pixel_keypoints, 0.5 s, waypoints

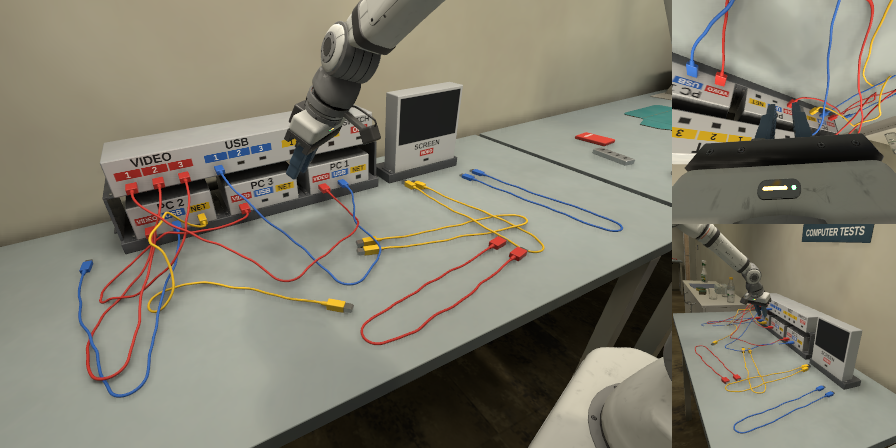R -69 -102 670, -40 63 66, -46 49 -74, 22. Camera 412, -5 -85 -53

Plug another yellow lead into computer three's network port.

R590397524548475476554493468
